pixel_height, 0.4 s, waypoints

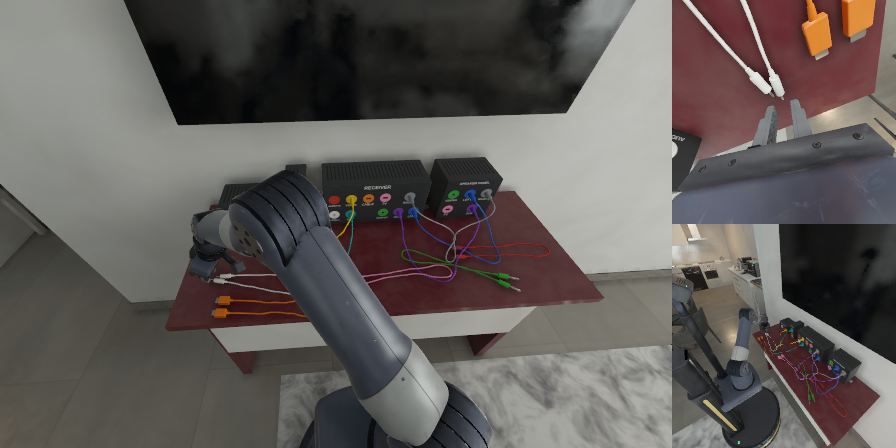R -354 639 428, -37 93 7, -17 0 -98, 22. Base. Head -6 46. Camera 676, 0 72 70, 100 0 0

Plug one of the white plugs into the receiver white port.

R209277014500499500500 B500500500
